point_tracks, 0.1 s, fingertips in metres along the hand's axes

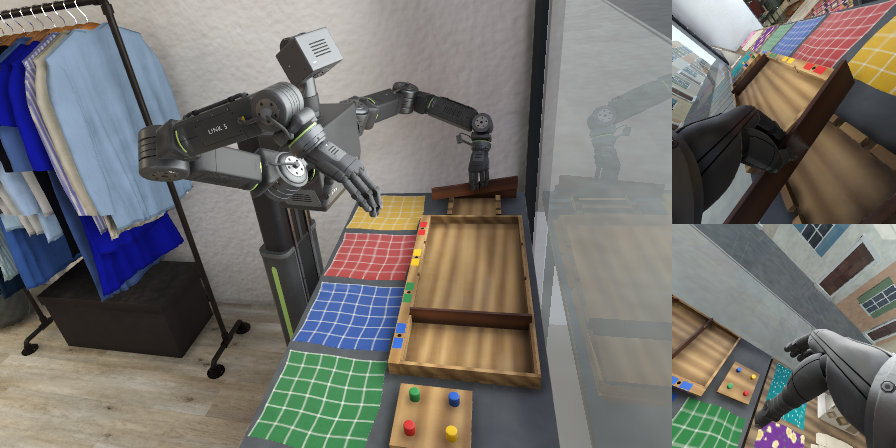R 25 -35 805, 15 86 49, 90 9 -43, 81, tips 13 -10 103, 18 89 104, 3 90 105, -11 90 102, -24 88 86. L 470 -131 1590, 15 85 50, 37 -52 77, 1, tips 16 -34 104, 17 -49 106, 4 -46 105, -11 -41 102, -24 -43 92. Base. Camera 844, -15 -86 -49
0: (339.2, 136.5, 0.745)
1: (323.3, 200.6, 0.826)
2: (376.7, 205.1, 0.783)
3 thumb: (0.013, -0.010, 0.103)
4 index: (0.018, 0.089, 0.104)
5 middle: (0.003, 0.090, 0.105)
6 ring: (-0.011, 0.090, 0.102)
7 little: (-0.024, 0.088, 0.086)
10: (473.5, 151.3, 1.530)
11: (474.1, 182.8, 1.598)
12: (473.2, 185.6, 1.582)
13 thumb: (0.016, -0.034, 0.104)
14 index: (0.017, -0.049, 0.106)
15 middle: (0.004, -0.046, 0.105)
16 ring: (-0.011, -0.041, 0.102)
17 little: (-0.024, -0.043, 0.092)
base: (0.000, 0.000, 0.000)

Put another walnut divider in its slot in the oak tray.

0: (339.2, 136.6, 0.745)
1: (323.4, 200.7, 0.826)
2: (376.7, 205.1, 0.783)
10: (473.3, 155.7, 1.493)
11: (473.9, 187.9, 1.560)
12: (473.0, 190.7, 1.544)
13 thumb: (0.015, -0.066, 0.085)
14 index: (0.016, -0.026, 0.095)
15 middle: (0.004, -0.037, 0.099)
16 ring: (-0.010, -0.038, 0.101)
17 little: (-0.024, -0.044, 0.092)
